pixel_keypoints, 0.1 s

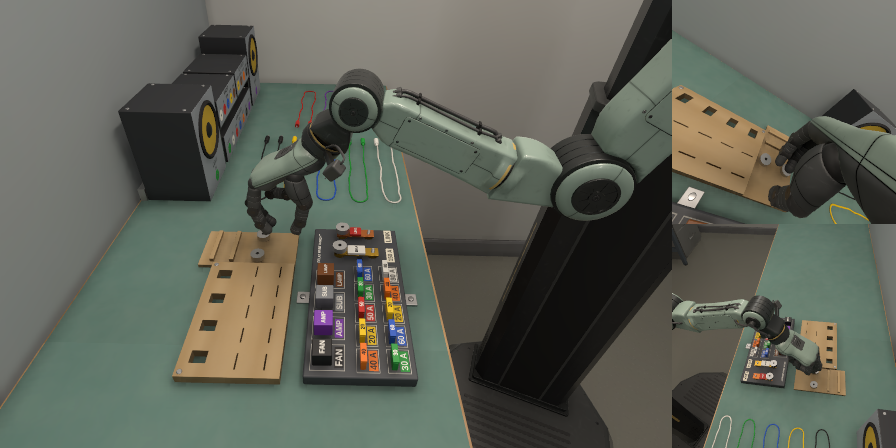R -96 0 698, -1 77 63, -98 -14 16, 30, tips 20 31 149, 31 81 150, 8 81 150, -13 48 79. Base. Camera 525, 2 -77 -63

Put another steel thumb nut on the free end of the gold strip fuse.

R419428501439514505414512496t500500500i500500500m500500500r500500500 B500500500
